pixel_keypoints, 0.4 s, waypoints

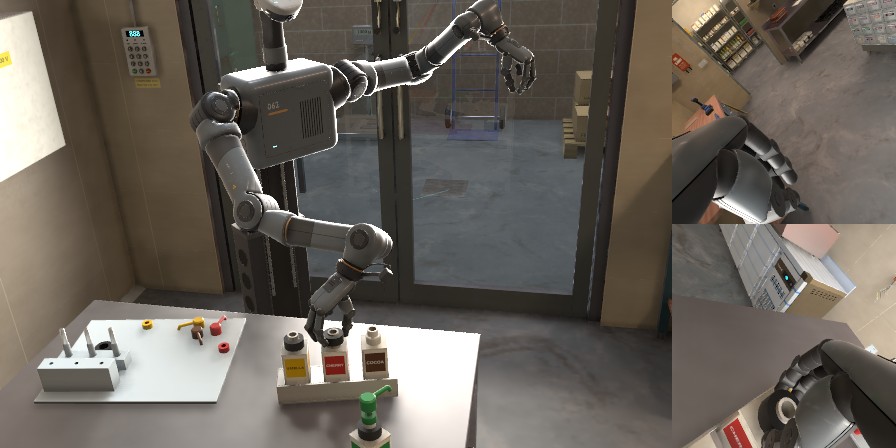R -6 244 1523, 8 90 43, -89 25 -38, 37, tips 16 19 124, 26 72 125, 6 73 125, -13 42 57. L 500 -377 1919, 7 90 44, -87 -16 46, 5, tips 17 -36 124, 24 -57 125, 6 -57 125, -13 -40 67. Base. Camera 1906, -7 -90 -43

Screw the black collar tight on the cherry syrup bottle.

R492595499506655506487675493t499497500i500504500m500503500r500499500 L680230500672295501684296499t500500500i500500500m500500500r500500500 B500500500
